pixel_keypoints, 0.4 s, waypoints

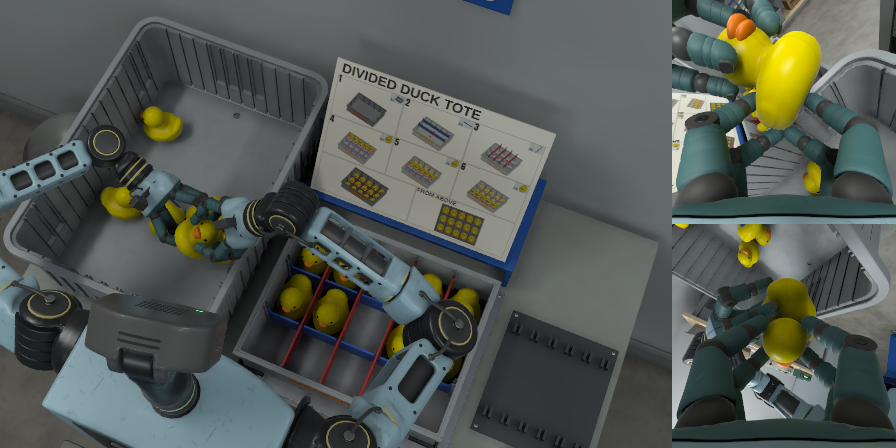R -219 14 1499, -69 16 71, 16 98 -7, 30, tips 19 -22 132, 19 24 132, -19 24 131, -19 -22 132. L -241 12 1563, 73 66 17, -68 66 32, 37, tips 18 26 131, 19 -27 131, -19 -7 125, -19 8 126. Base. Camera 1699, -1 -41 -91

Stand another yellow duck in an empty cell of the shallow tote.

R415493500371497499373524500t500512496i500484495m500483495r500515495 L314441500354525500376491499t500504500i500497500m500497500r500504500 B500500500
